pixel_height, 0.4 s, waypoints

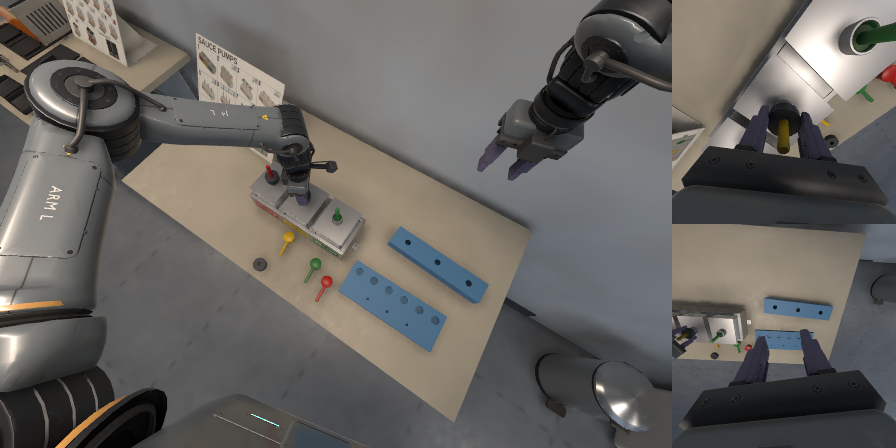R 303 404 273, 0 100 1, 94 0 -34, 46. L -98 690 366, 0 100 0, -6 0 -100, 42. Base. Head 19 69. Camera 863, 0 93 37, 100 0 0

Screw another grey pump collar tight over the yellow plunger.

R498166459 L303194169500581500490 B500500500 E500499
